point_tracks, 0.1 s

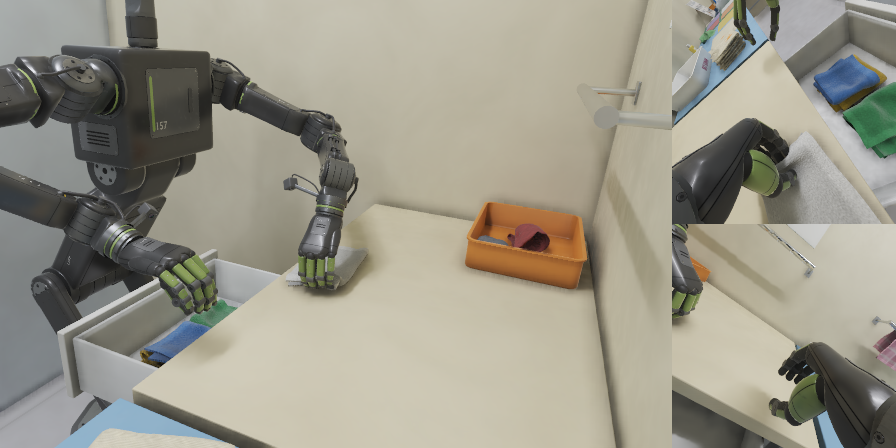R -226 130 787, 44 88 17, 82 -31 -48, 36, tips 15 21 124, 21 72 126, 4 72 125, -12 72 121, -28 75 109. L -48 114 1021, 0 88 48, 34 -45 83, 18, tips 15 -29 124, 21 -63 125, 4 -60 125, -13 -59 122, -28 -64 109. Base. Camera 1293, 5 -94 -34
0: (159.4, 238.0, 0.766)
1: (184.8, 306.3, 0.801)
2: (208.3, 298.2, 0.774)
3: (0.015, 0.021, 0.124)
4: (0.021, 0.072, 0.126)
5: (0.004, 0.072, 0.125)
6: (-0.012, 0.072, 0.121)
7: (-0.028, 0.075, 0.109)
10: (311.3, 227.4, 0.964)
11: (315.9, 272.2, 1.037)
12: (309.1, 281.8, 1.006)
13: (0.015, -0.029, 0.124)
14: (0.021, -0.063, 0.125)
15: (0.004, -0.060, 0.125)
16: (-0.013, -0.059, 0.122)
17: (-0.028, -0.064, 0.109)
base: (0.000, 0.000, 0.000)

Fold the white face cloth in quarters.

0: (159.5, 238.0, 0.767)
1: (184.9, 306.3, 0.801)
2: (208.4, 298.2, 0.774)
4: (0.021, 0.073, 0.126)
5: (0.004, 0.073, 0.125)
10: (311.3, 228.1, 0.965)
11: (315.5, 273.0, 1.036)
12: (310.1, 281.0, 1.012)
13: (0.015, -0.033, 0.124)
14: (0.021, -0.059, 0.125)
15: (0.004, -0.055, 0.125)
16: (-0.013, -0.053, 0.122)
17: (-0.028, -0.058, 0.109)
